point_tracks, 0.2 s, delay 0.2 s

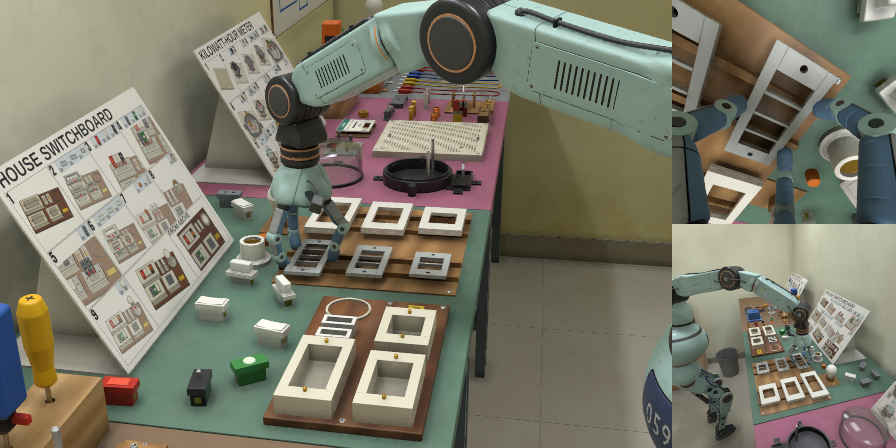R -52 43 1414, 1 92 40, -98 -8 21, 67, tips 0 -47 146, 33 20 146, -33 20 147. Base. Camera 611, -3 -92 -39
0: (299.8, 179.2, 1.366)
1: (328.9, 252.7, 1.405)
2: (275.3, 248.1, 1.423)
3: (0.000, -0.047, 0.146)
4: (0.033, 0.020, 0.146)
5: (-0.033, 0.020, 0.147)
base: (0.000, 0.000, 0.000)

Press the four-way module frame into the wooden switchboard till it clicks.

0: (299.2, 171.4, 1.360)
1: (323.7, 245.0, 1.400)
2: (279.4, 241.3, 1.415)
3: (0.000, -0.032, 0.144)
4: (0.026, 0.012, 0.144)
5: (-0.025, 0.011, 0.144)
